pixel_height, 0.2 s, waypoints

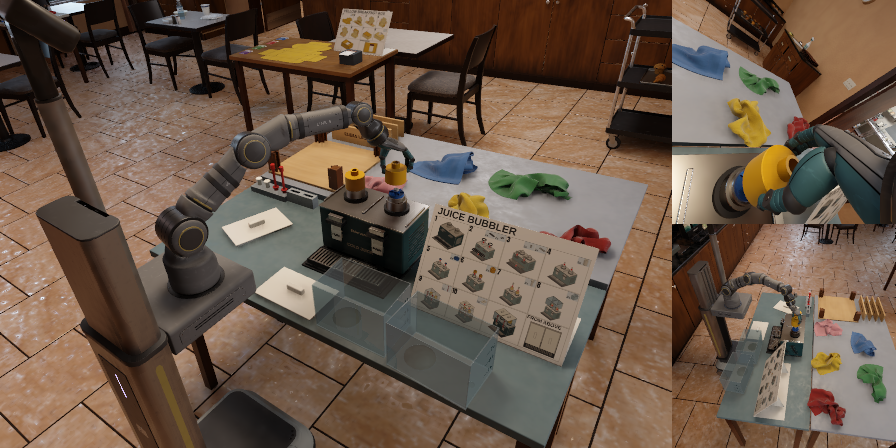R 126 694 1315, -2 100 1, 99 2 14, 55, tips 12 7 105, 18 75 105, 3 76 105. Base. Camera 1005, -4 55 83, 100 7 0

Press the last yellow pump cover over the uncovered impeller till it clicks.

R395172296500500499485t505548482i499466493m501480496
